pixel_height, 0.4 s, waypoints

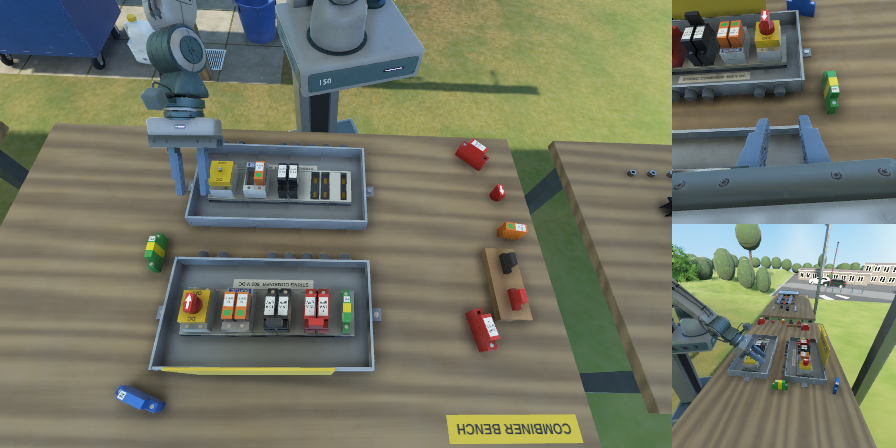R -235 506 323, 3 67 -74, -100 0 -4, 31. Base. Camera 606, 4 89 45, 100 -5 0

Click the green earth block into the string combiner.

R144224080506497501500 B500500500
